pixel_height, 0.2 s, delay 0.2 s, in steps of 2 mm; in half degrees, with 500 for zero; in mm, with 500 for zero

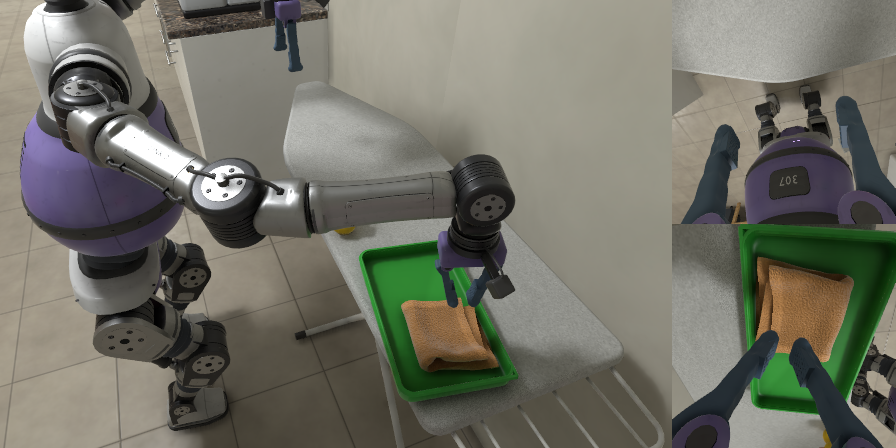R 197 582 471, 7 100 0, -100 7 2, 14. L -105 431 1014, 0 100 0, 36 0 -93, 100. Camera 1563, 0 68 74, 100 0 0

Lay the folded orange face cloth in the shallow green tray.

R475318488497478497500 L287054566500500500500
